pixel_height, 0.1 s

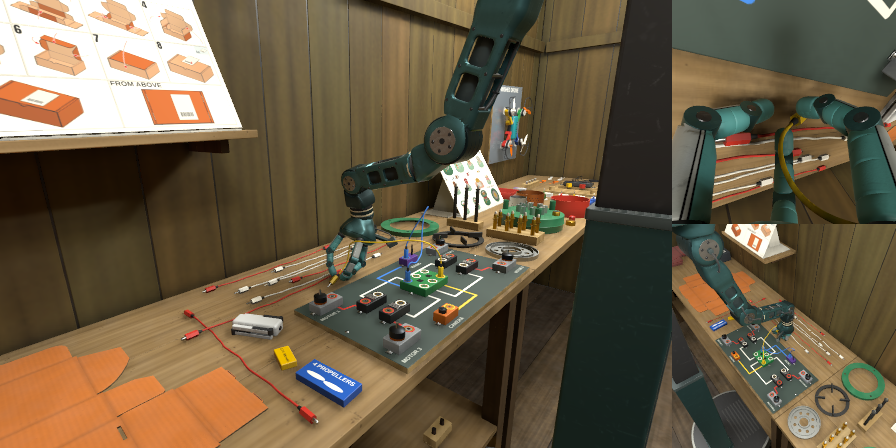R 3 373 875, -40 86 -32, -65 -51 -56, 25, tips 0 -19 151, 19 11 152, -19 11 152. Base. Camera 396, -1 27 96, 100 3 0

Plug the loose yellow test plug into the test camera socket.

R341272025500500500503t500496502i500500500m500500500 B500500500
